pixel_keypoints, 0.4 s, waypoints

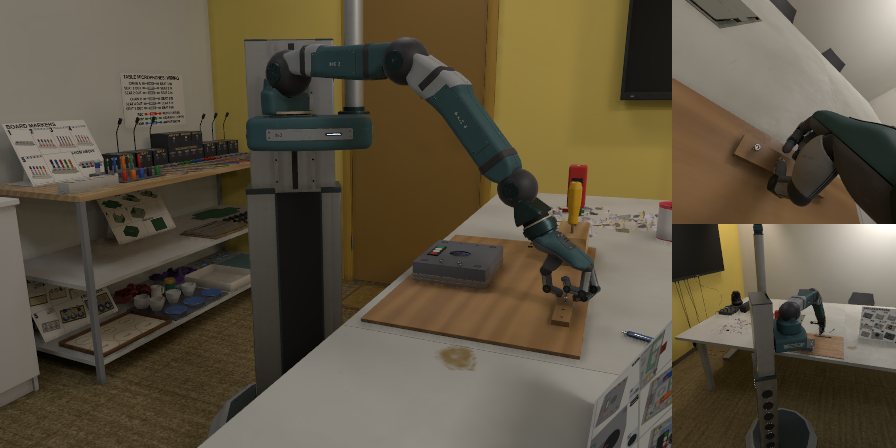R 444 148 1083, -2 97 25, 78 18 -60, 8, tips 17 31 107, 18 64 108, 7 43 74. Base. Camera 416, -1 -97 -22

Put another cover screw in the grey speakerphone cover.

R736524500722611498733615502t500505500i501490500m500500500 B500500500
